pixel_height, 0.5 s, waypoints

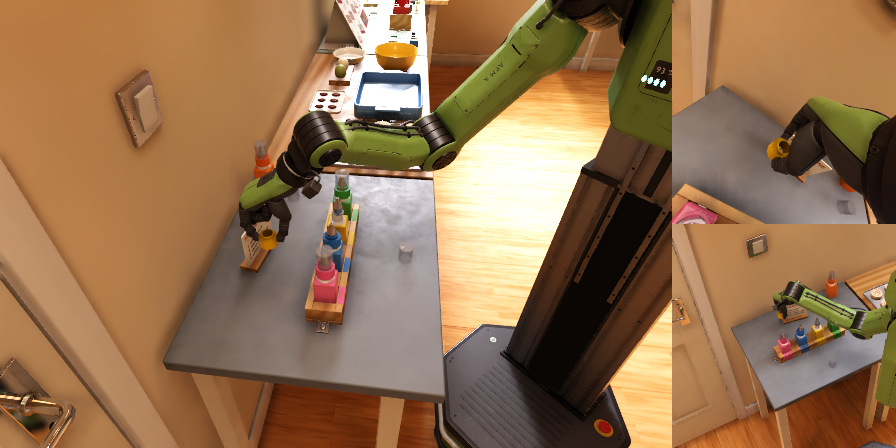R -137 528 584, 0 100 0, -99 0 11, 17, tips 15 24 124, 16 67 125, 7 45 63, -10 42 56. Base. Camera 657, -1 65 76, 100 2 0

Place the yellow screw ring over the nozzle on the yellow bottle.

R266235129500498500485t501517496i502484496r500500500 B500500426
